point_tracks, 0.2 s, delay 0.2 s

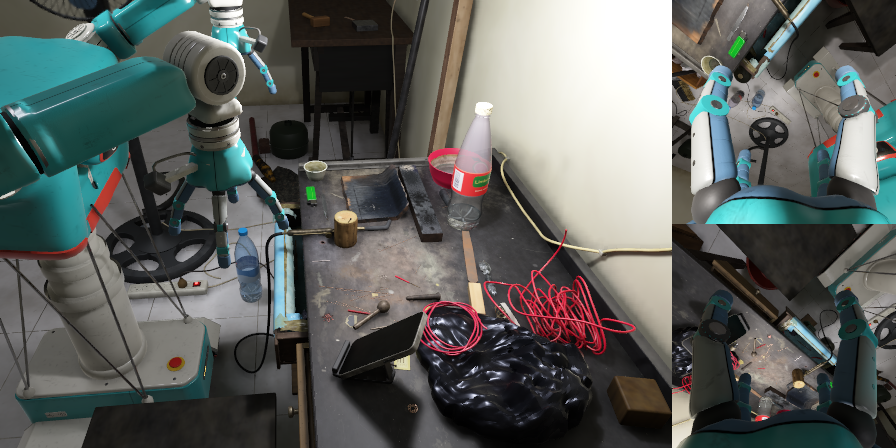R -145 1 653, 0 81 59, -10 -59 81, 126, tips 0 -73 123, 72 0 123, 0 72 123, -72 0 123. L -202 -270 967, 0 81 59, 10 59 -81, 126, tips 0 73 123, 73 0 123, 0 -73 123, -73 0 123. Camera 647, 0 -81 -59
0: (215.5, 144.0, 0.582)
1: (223.2, 258.6, 0.594)
2: (232.3, 195.1, 0.711)
3: (0.000, -0.073, 0.123)
4: (0.072, 0.000, 0.123)
5: (0.000, 0.072, 0.123)
6: (-0.072, 0.000, 0.123)
10: (227.2, 26.4, 0.896)
11: (232.1, 102.9, 0.908)
12: (237.4, 76.7, 1.026)
13: (0.000, 0.073, 0.123)
14: (0.073, 0.000, 0.123)
15: (0.000, -0.073, 0.123)
16: (-0.073, 0.000, 0.123)

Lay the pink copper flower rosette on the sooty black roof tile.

0: (217.0, 149.5, 0.586)
1: (224.6, 263.2, 0.598)
2: (233.4, 199.2, 0.716)
10: (228.1, 30.6, 0.901)
11: (232.9, 106.6, 0.912)
12: (238.1, 80.1, 1.030)
